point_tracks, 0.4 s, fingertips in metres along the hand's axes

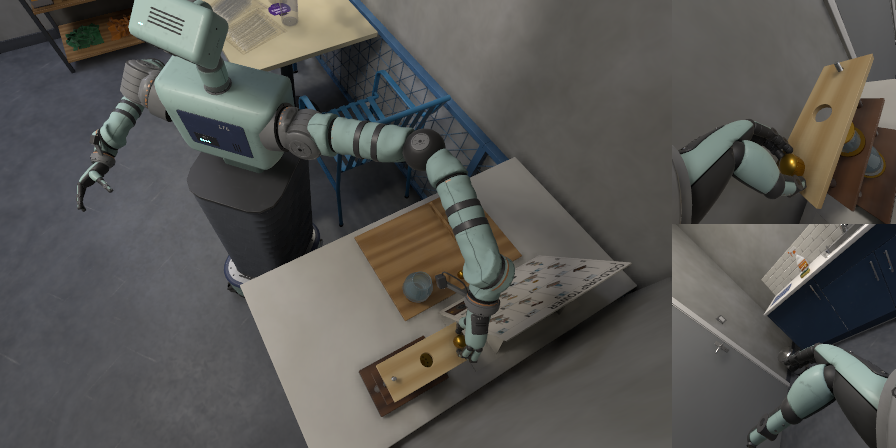R -705 -75 1063, 48 82 -31, -86 51 1, 81, tips 13 -10 103, 18 89 104, 3 90 105. L 275 257 796, -2 48 88, -4 -88 48, 31, tips 13 -17 105, 20 -60 105, 5 -60 105. Base. Camera 1115, 3 -48 -88
0: (83.5, 165.9, 1.101)
1: (109.0, 188.6, 1.063)
2: (79.7, 206.2, 1.064)
3 thumb: (0.013, -0.010, 0.103)
4 index: (0.018, 0.089, 0.104)
5 middle: (0.003, 0.090, 0.105)
10: (481.1, 328.1, 0.690)
11: (458.1, 328.4, 0.808)
12: (462.8, 352.4, 0.784)
13 thumb: (0.013, -0.017, 0.105)
14 index: (0.020, -0.060, 0.105)
15 middle: (0.005, -0.060, 0.105)
base: (0.000, 0.000, 0.000)

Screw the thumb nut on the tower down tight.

0: (83.6, 165.9, 1.101)
1: (109.1, 188.6, 1.063)
2: (79.8, 206.1, 1.064)
10: (481.8, 328.1, 0.691)
11: (455.4, 328.9, 0.807)
12: (466.2, 351.3, 0.785)
14 index: (0.020, -0.061, 0.105)
15 middle: (0.005, -0.061, 0.105)
